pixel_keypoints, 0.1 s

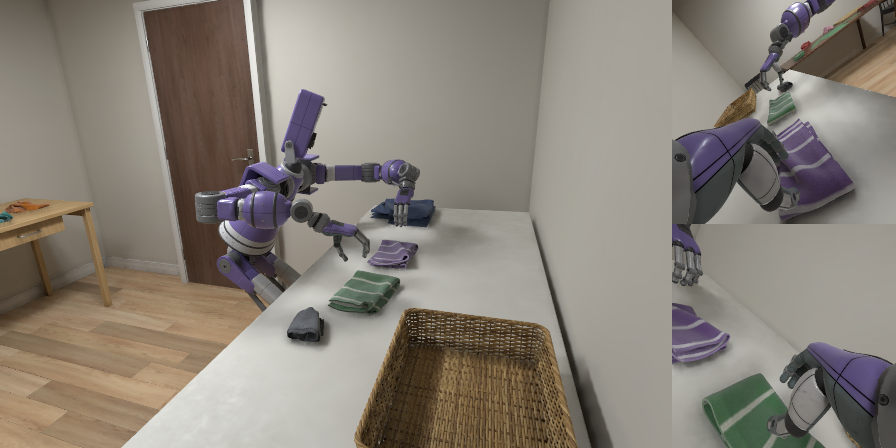R 60 98 1307, 34 90 27, 94 -30 -18, 49, tips 15 15 124, 21 79 125, 4 79 125, -13 79 122. L 260 -8 1662, 0 98 18, 34 -17 92, 45, tips 15 -19 124, 21 -78 125, 4 -81 125, -13 -80 121. Base. Camera 1393, -5 -95 -30

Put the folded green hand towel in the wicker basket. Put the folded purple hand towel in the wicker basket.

R507493507508548509531539500t500499500i500500500m500500500r500500500 L563453501564494504561498497t500505500i500499500m500503500r500500500 B500500500
